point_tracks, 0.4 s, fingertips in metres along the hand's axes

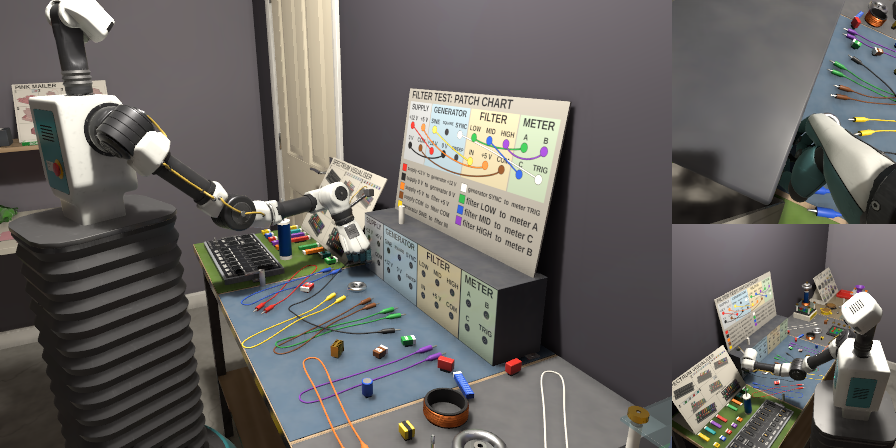R 86 110 1554, 19 71 68, 39 58 -71, 0, tips 16 36 105, 19 56 108, 7 45 63, -10 43 56, -22 42 51. Base. Camera 637, -3 -95 -32
0: (356.9, 231.4, 1.472)
1: (361.6, 256.7, 1.561)
2: (364.4, 260.8, 1.547)
3 thumb: (0.016, 0.036, 0.105)
4 index: (0.019, 0.056, 0.108)
5 middle: (0.007, 0.045, 0.063)
6 ring: (-0.010, 0.043, 0.056)
7 little: (-0.022, 0.042, 0.051)
base: (0.000, 0.000, 0.000)

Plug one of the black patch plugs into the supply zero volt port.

0: (356.7, 231.4, 1.472)
1: (361.3, 256.5, 1.562)
2: (364.2, 260.9, 1.547)
3 thumb: (0.017, 0.034, 0.106)
4 index: (0.019, 0.058, 0.108)
6 ring: (-0.011, 0.042, 0.056)
